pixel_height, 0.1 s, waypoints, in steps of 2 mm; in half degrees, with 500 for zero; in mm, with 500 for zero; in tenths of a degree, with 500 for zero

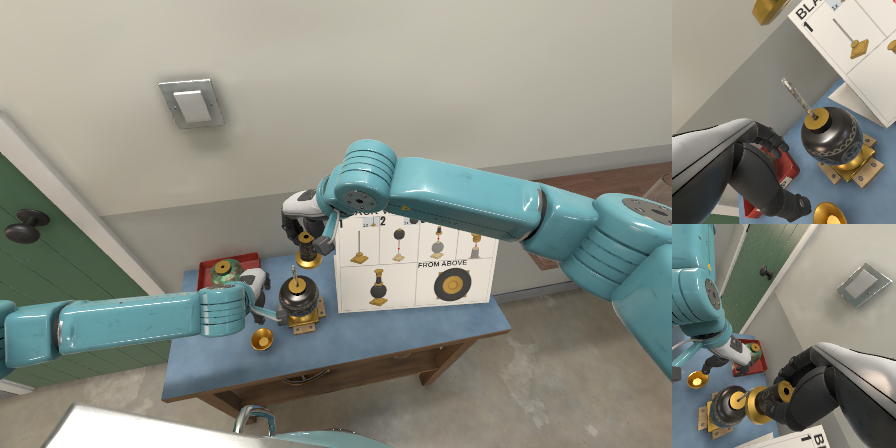R -53 424 325, 0 100 -1, -78 1 63, 21, tips 16 28 124, 24 64 125, 6 63 126. L -168 613 296, 1 100 0, 10 0 -100, 67, tips 15 -6 124, 24 -88 125, 6 -88 125. Base. Camera 1495, 0 76 66, 100 0 0

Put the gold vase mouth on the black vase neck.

R290240528501500500485t504533486i498481492m499486493 L259320420500482500499t500500500i500500500m500500500 B500500500
